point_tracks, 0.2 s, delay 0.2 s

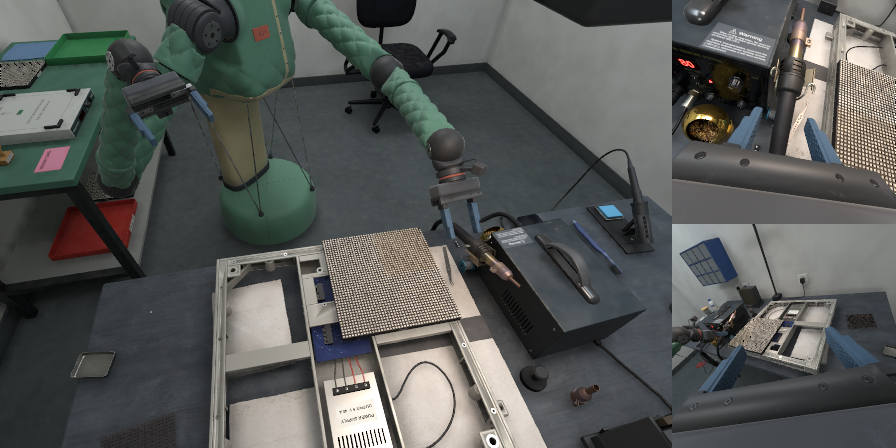R -307 -194 686, 63 74 -25, -76 51 -41, 110. L 307 17 832, 21 98 -1, -96 20 -21, 60. Camera 727, 2 -67 -74
0: (150.3, 86.8, 0.716)
1: (209.8, 113.0, 0.713)
2: (148.0, 138.6, 0.659)
10: (451.9, 181.4, 0.833)
11: (447.9, 233.6, 0.823)
12: (476.9, 226.7, 0.840)

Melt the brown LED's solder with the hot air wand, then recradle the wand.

0: (150.5, 86.6, 0.716)
1: (209.9, 113.0, 0.713)
2: (148.0, 138.4, 0.659)
10: (452.7, 191.8, 0.839)
11: (448.8, 243.7, 0.830)
12: (477.6, 236.6, 0.847)
